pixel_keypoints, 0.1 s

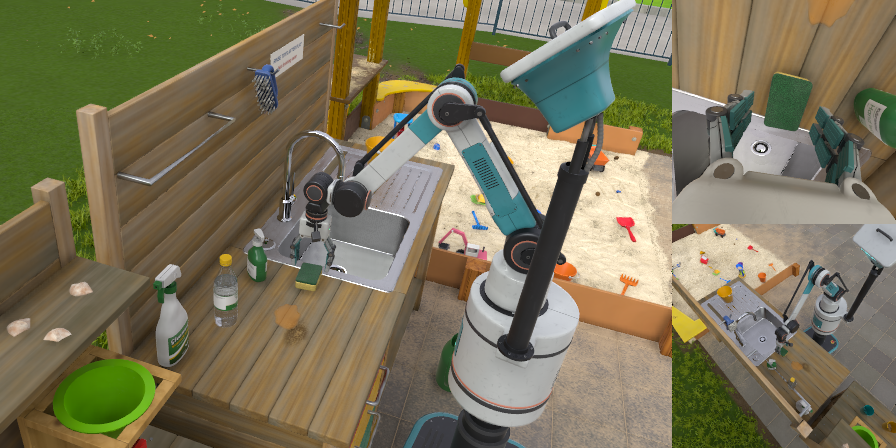R -73 112 1840, -10 85 52, -98 -19 12, 89. Camera 1945, 9 -85 -53

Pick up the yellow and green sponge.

R478505500493559500458550500
